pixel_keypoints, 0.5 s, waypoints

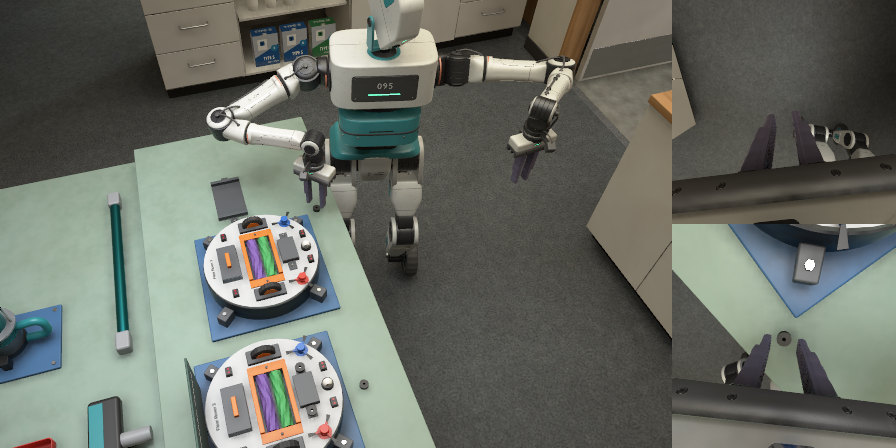R -66 -76 1880, 1 65 76, -88 -35 31, 40. L 560 -144 1721, 1 64 77, -93 28 -23, 25. Base. Camera 1440, -1 -64 -77

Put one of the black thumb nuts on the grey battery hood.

R478434511487476510472467510 L691384500675431500688425500 B500500500
